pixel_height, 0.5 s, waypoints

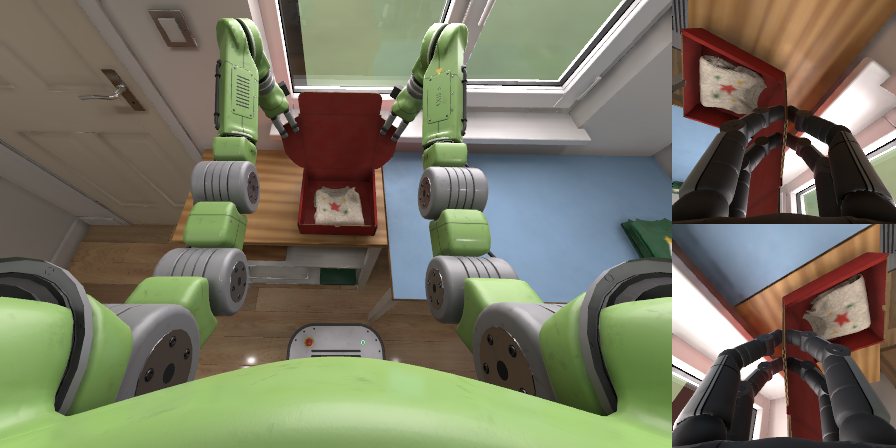R 162 517 579, -23 97 12, -47 0 -88, 0, tips 18 -5 145, 18 7 145, -18 8 145, -18 -4 145. L -139 514 588, 23 97 11, -42 0 91, 0, tips 18 7 146, 18 -5 146, -18 -7 146, -18 5 146. Base. Head 0 62. Camera 775, 0 88 47, 100 0 0

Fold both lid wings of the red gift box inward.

R387134258499538500501t500527482i500461471m500461472r500538471 L290131261499462500500t500472481i500539471m500539470r500460469 B500501500 E499500
